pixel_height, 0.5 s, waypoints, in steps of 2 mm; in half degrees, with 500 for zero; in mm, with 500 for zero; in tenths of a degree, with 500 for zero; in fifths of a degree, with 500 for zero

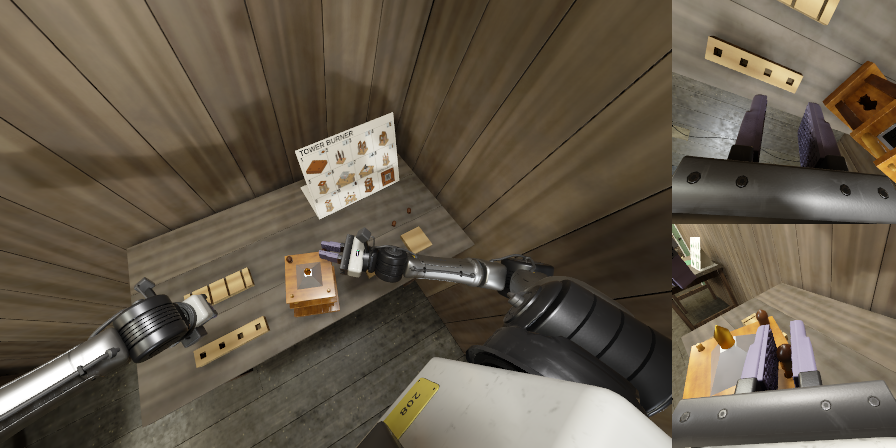R -29 563 209, -98 4 21, 22 1 98, 15. L -308 552 44, -13 98 16, 77 0 64, 32. Base. Head -40 63. Camera 1645, 0 89 46, 100 0 0

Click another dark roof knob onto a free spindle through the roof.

R324251536501500498485 L200316546499500499500 B500501500 E500500
